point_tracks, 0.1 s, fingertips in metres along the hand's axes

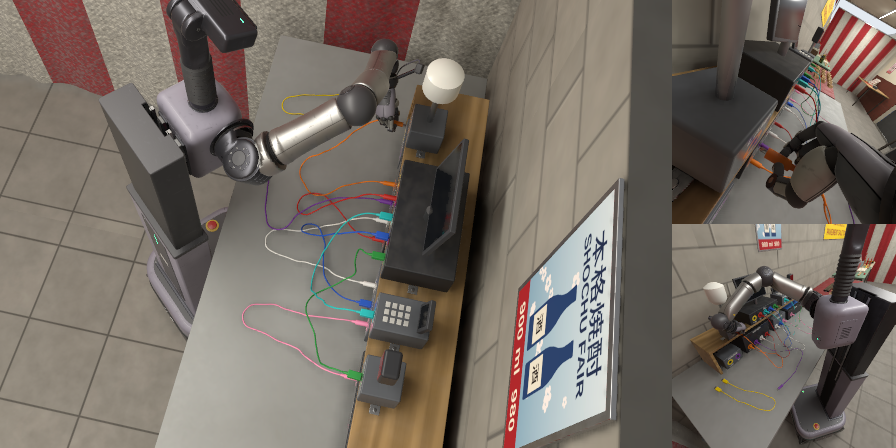R 160 -265 1894, 29 49 82, -28 86 -42, 2, tips 15 28 90, 15 47 92, 5 38 52, -8 37 47. Base. Camera 1816, 7 -42 -91
0: (384.1, 95.9, 1.796)
1: (395.5, 121.2, 1.899)
2: (393.4, 127.8, 1.890)
3 thumb: (0.015, 0.028, 0.090)
4 index: (0.015, 0.047, 0.092)
5 middle: (0.005, 0.038, 0.052)
6 ring: (-0.008, 0.037, 0.047)
base: (0.000, 0.000, 0.000)

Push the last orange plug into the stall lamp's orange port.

0: (384.4, 96.1, 1.796)
1: (396.3, 121.5, 1.898)
2: (394.5, 127.7, 1.890)
3 thumb: (0.017, 0.041, 0.084)
4 index: (0.018, 0.034, 0.084)
